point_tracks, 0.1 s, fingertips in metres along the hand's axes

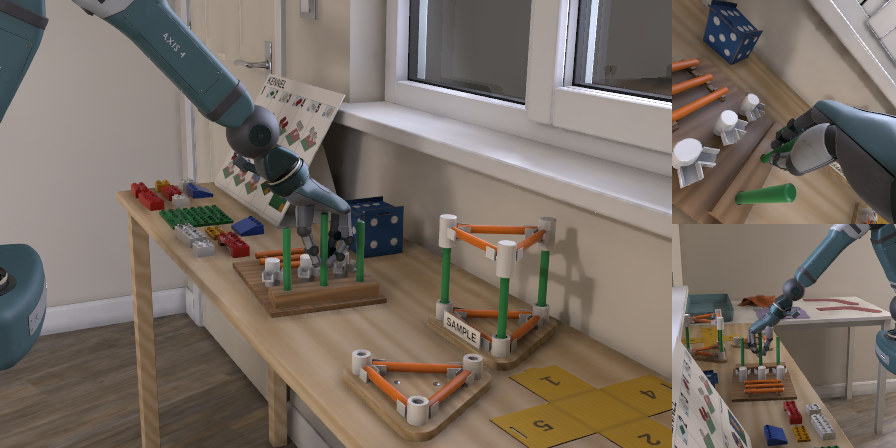R -20 52 1342, 0 96 27, 92 -10 38, 3, tips 15 38 124, 24 56 126, 6 56 125. Base. Camera 1248, 0 -96 -28
0: (321.8, 181.1, 1.309)
1: (314.9, 257.7, 1.338)
2: (328.7, 255.9, 1.347)
3 thumb: (0.015, 0.038, 0.124)
4 index: (0.024, 0.056, 0.126)
5 middle: (0.006, 0.056, 0.125)
base: (0.000, 0.000, 0.000)

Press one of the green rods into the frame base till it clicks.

0: (322.5, 160.4, 1.296)
1: (316.4, 238.1, 1.325)
2: (328.5, 236.7, 1.332)
3 thumb: (0.016, 0.047, 0.121)
4 index: (0.023, 0.050, 0.124)
5 middle: (0.006, 0.050, 0.123)
